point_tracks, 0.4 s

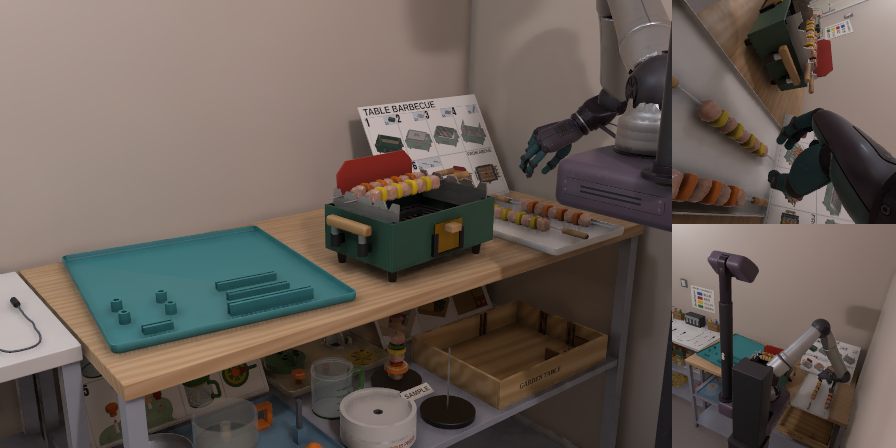R 480 -129 1754, -28 66 70, -90 7 -43, 37, tips 15 21 124, 23 73 126, 7 73 125, -10 40 66, -21 39 59. Base. Camera 520, -1 -96 -29
0: (561.2, 131.6, 1.671)
1: (545.5, 168.7, 1.766)
2: (526.9, 169.6, 1.742)
3: (0.015, 0.021, 0.124)
4: (0.023, 0.073, 0.126)
5: (0.007, 0.073, 0.125)
6: (-0.010, 0.040, 0.066)
7: (-0.021, 0.039, 0.059)
base: (0.000, 0.000, 0.000)

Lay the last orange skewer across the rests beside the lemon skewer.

0: (575.3, 152.6, 1.723)
1: (558.3, 188.1, 1.817)
2: (543.1, 191.8, 1.785)
3: (0.014, 0.021, 0.124)
7: (-0.022, 0.039, 0.059)
